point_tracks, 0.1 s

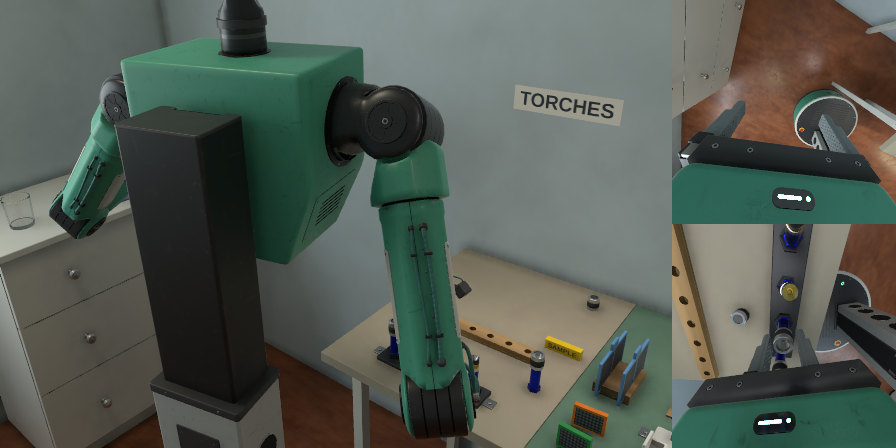R 174 233 1310, 4 90 44, -43 41 -80, 34. L -367 -76 1705, 4 90 44, 89 17 -42, 110. Base. Camera 1661, -4 -90 -44
0: (419.5, 285.7, 1.258)
1: (422.8, 327.8, 1.332)
2: (414.3, 342.4, 1.289)
10: (193.3, 152.7, 1.652)
11: (218.9, 198.4, 1.677)
12: (180.4, 191.2, 1.732)
base: (0.000, 0.000, 0.000)

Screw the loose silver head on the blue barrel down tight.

0: (419.9, 285.3, 1.258)
1: (416.1, 326.8, 1.336)
2: (420.9, 342.6, 1.287)
10: (193.2, 152.7, 1.653)
11: (218.7, 198.4, 1.678)
12: (180.3, 191.2, 1.733)
